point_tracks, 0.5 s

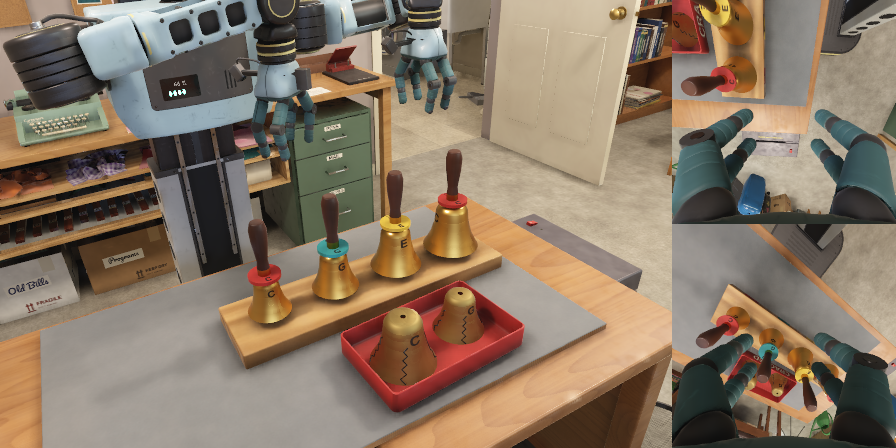R -81 -137 865, 7 87 49, 43 -47 77, 63, tips 18 -39 131, 19 39 131, -19 40 131, -19 -40 131. L 169 -241 1002, 7 87 49, -50 -39 77, 63, tips 19 40 131, 19 -40 131, -19 -40 131, -19 39 131. Base. Camera 599, -6 -87 -49
0: (277.6, 68.3, 0.806)
1: (273.5, 150.1, 0.833)
2: (298.5, 132.9, 0.896)
3: (0.018, -0.039, 0.131)
4: (0.019, 0.039, 0.131)
5: (-0.019, 0.040, 0.131)
6: (-0.019, -0.040, 0.131)
10: (423.2, 33.5, 0.944)
11: (409.0, 94.2, 1.034)
12: (436.3, 103.1, 0.970)
13: (0.019, 0.040, 0.131)
14: (0.019, -0.040, 0.131)
15: (-0.019, -0.040, 0.131)
16: (-0.019, 0.039, 0.131)
base: (0.000, 0.000, 0.000)

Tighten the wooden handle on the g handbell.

0: (262.6, 60.4, 0.831)
1: (264.7, 140.4, 0.855)
2: (279.1, 123.4, 0.925)
3: (0.018, -0.040, 0.131)
4: (0.019, 0.040, 0.131)
6: (-0.019, -0.040, 0.132)
10: (422.4, 33.4, 0.947)
11: (407.6, 93.7, 1.038)
12: (435.5, 102.8, 0.974)
16: (-0.019, 0.040, 0.131)
